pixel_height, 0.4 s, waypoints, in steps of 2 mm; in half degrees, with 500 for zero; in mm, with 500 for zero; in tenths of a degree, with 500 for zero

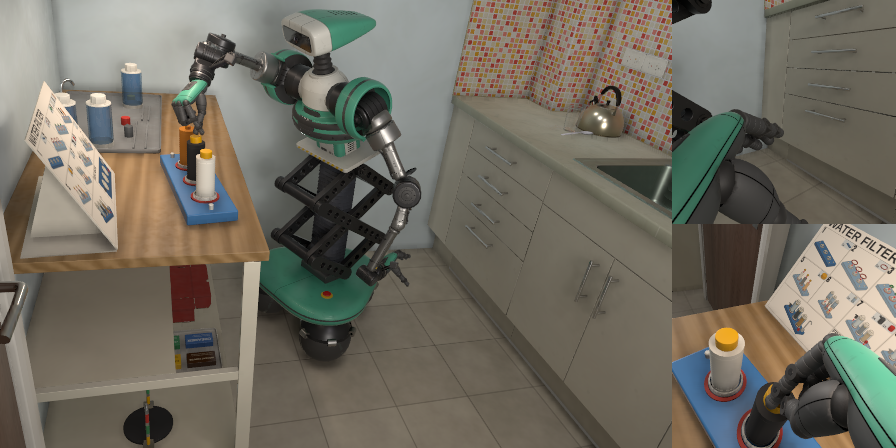R -308 519 1424, 27 93 -24, -58 -4 -81, 0, tips 11 52 118, 23 42 122, 6 44 69, -9 41 61, -21 40 55. L 401 1099 1772, 79 55 28, -3 48 -88, 96, tips 15 12 123, 21 -106 124, 4 -106 125, -13 -107 122, -28 -104 102. Base. Camera 1532, 6 47 88, 99 -12 0

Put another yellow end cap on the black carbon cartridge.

R197135500501500500500t502503500i498496499m500500496r500501496l500501497 L406269217500500500500 B500500500
